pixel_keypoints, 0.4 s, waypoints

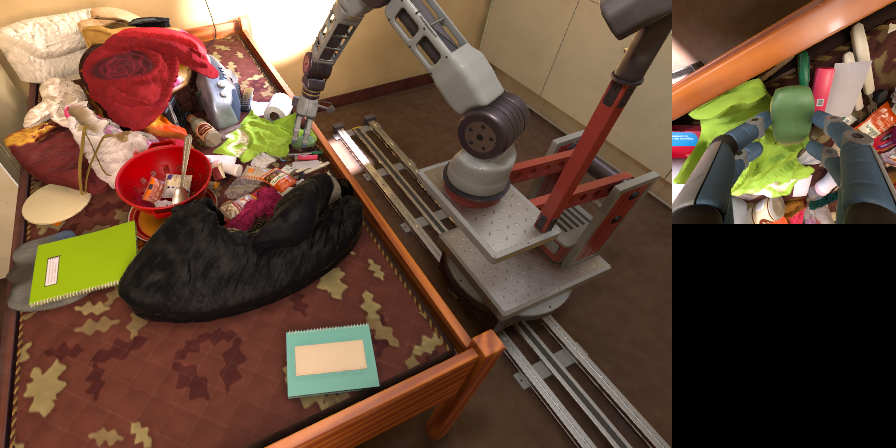R -126 -312 1420, -27 74 62, 1 65 -76, 44, tips 19 -20 151, 18 40 152, -18 34 147, -18 -34 147. Base. Camera 1504, -1 -67 -74

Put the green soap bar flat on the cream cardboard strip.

R472317495465359492464369500t500512497i500480498m500499500r500500500 B500500500
